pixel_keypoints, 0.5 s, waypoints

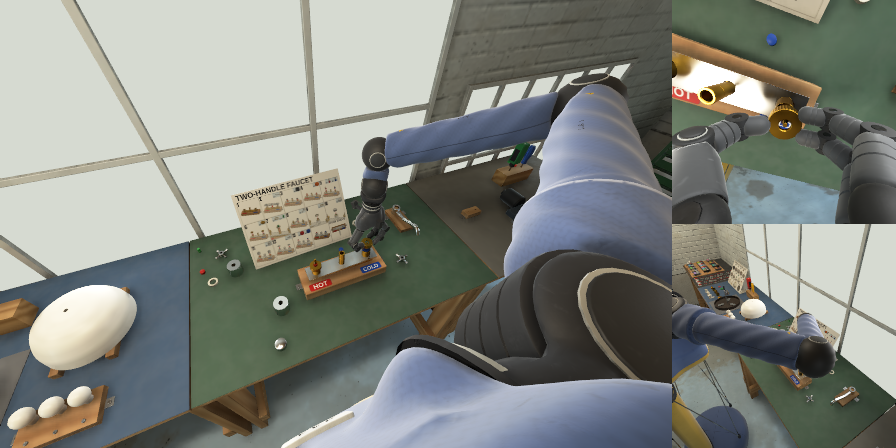R 112 72 936, 0 70 71, 80 -43 42, 31, tips 0 -28 158, 15 26 160, -15 25 160. Base. Camera 846, 0 -70 -71

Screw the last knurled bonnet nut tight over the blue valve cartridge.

R532501522525538524533531517t500507497i500492497m500492497 B500500500
